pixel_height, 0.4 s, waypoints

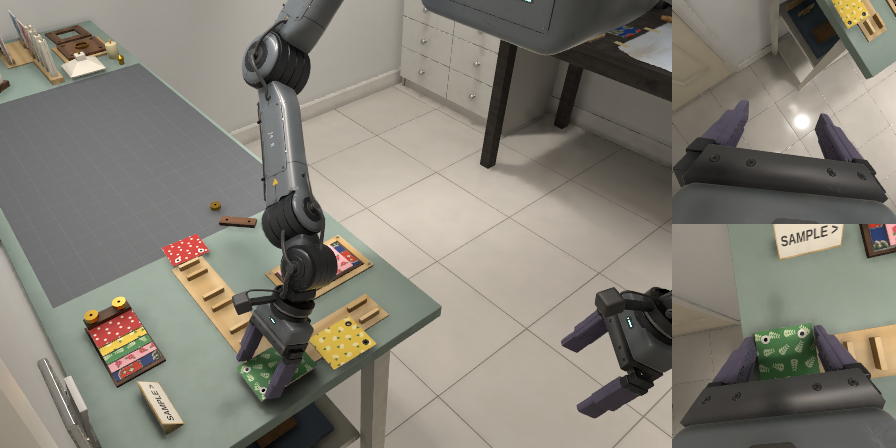R -144 798 572, -43 85 -32, -60 0 80, 81. L 317 657 461, -48 88 4, 11 1 99, 94. Base. Camera 830, -1 64 77, 100 2 0

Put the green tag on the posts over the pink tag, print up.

R257353072500500500492 L582373173 B500500500
